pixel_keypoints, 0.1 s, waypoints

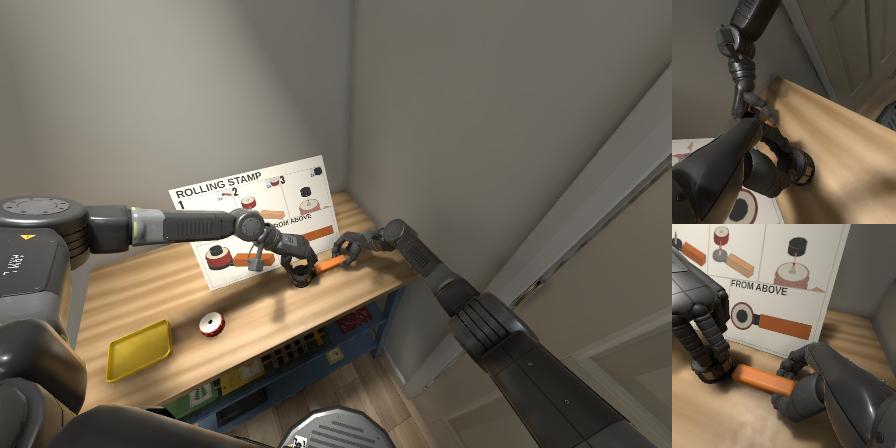R 12 112 788, -50 77 40, -47 -63 62, 22, tips 15 29 124, 23 66 125, 6 66 124, -10 43 56, -22 42 51. L -104 132 719, 0 70 71, -98 15 -15, 21, tips 15 -30 124, 24 -64 125, 6 -67 125, -10 -43 56, -22 -42 51. Base. Camera 660, 0 -70 -71

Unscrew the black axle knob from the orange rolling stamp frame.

R523509500505556507501548495t502525491i499486496m500489496r500500500l501499500 L459526502459569500467564503t503478493i498510497m500511496r500500500l501501500 B500500500
